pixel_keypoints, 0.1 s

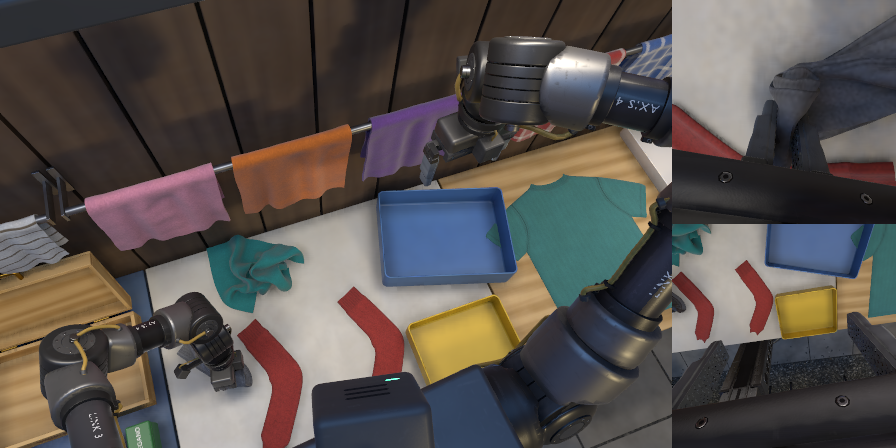R 196 -94 788, -1 42 91, 92 -35 17, 110. L -252 374 1203, 5 63 77, -19 -75 63, 14. Camera 1284, 0 -42 -91

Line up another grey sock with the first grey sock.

R643341500 L383694502394721498395737501
